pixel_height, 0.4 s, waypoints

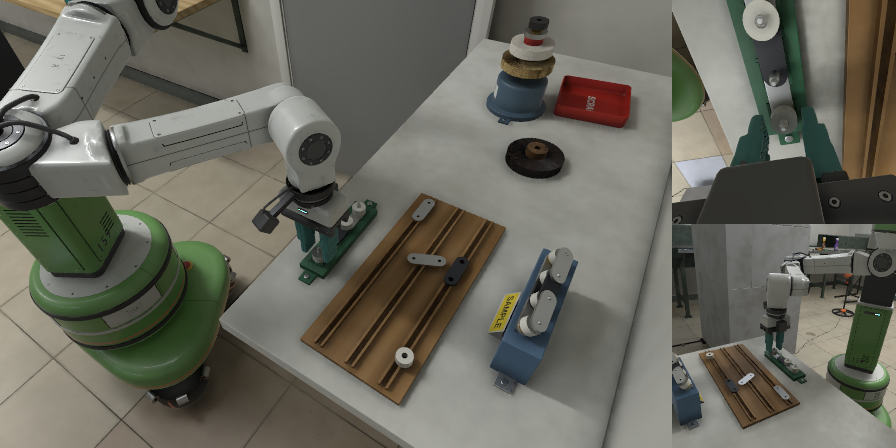R -57 548 462, 0 100 0, 83 0 -55, 33. Base. Camera 593, -4 73 68, 100 5 0

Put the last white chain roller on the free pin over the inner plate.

R330252070
